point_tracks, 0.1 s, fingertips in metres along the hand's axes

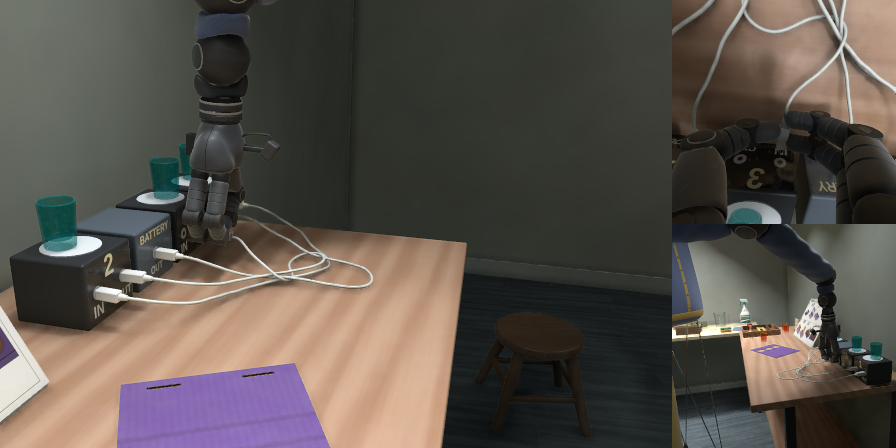R -176 19 956, -8 94 34, -19 32 -93, 4, tips 0 -15 159, 15 10 159, -15 13 160. Camera 365, 2 -95 -31
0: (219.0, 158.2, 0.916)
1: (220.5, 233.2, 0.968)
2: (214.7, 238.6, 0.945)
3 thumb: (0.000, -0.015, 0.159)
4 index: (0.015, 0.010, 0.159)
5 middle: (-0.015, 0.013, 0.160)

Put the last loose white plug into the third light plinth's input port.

0: (212.7, 158.4, 0.919)
1: (214.3, 233.7, 0.969)
2: (209.0, 238.1, 0.950)
3 thumb: (0.000, 0.006, 0.144)
4 index: (0.015, -0.005, 0.150)
5 middle: (-0.015, -0.006, 0.150)
